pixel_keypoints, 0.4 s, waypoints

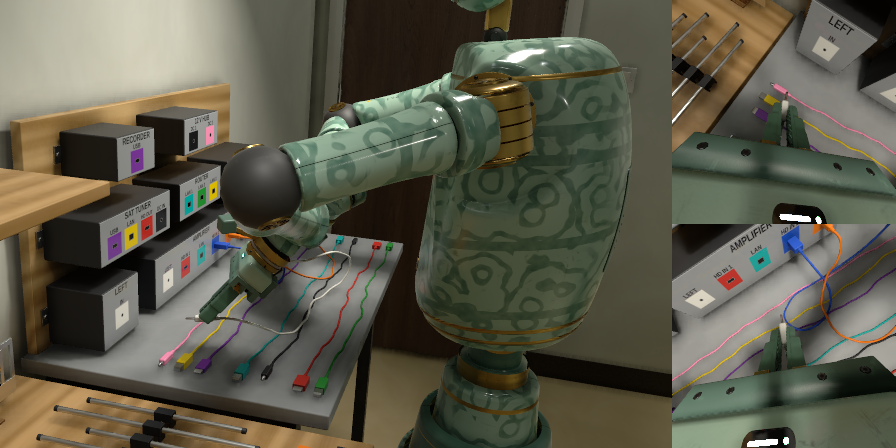R -115 54 1290, -60 56 57, 57 -20 80, 9. L -202 140 1041, -70 70 12, -13 -29 95, 9. Base. Camera 531, 7 -95 -29

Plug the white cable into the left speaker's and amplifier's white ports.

R424515464379576446383571443 L379562496336626516330634524 B500500500
